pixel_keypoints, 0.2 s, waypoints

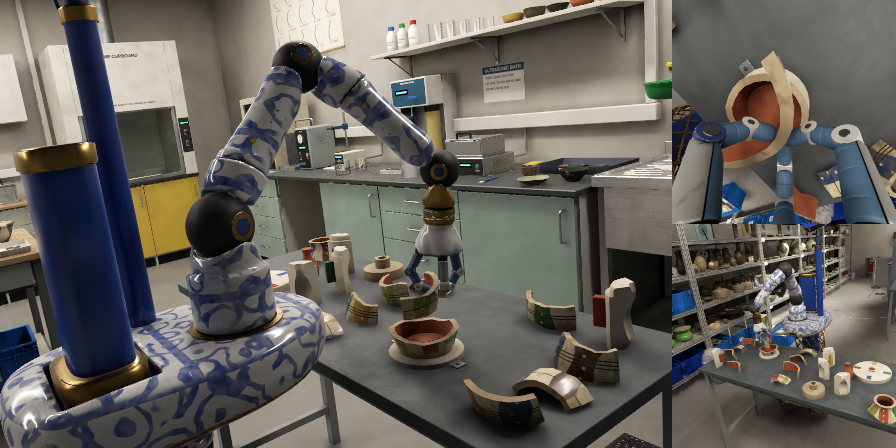R 201 142 1114, 3 97 23, 88 9 -47, 7, tips 0 -18 132, 7 5 131, -7 5 131. Base. Camera 499, -13 -97 -20

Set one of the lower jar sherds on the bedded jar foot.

R596524476592610482599614480t500513489i496488493m501490496 B500500500
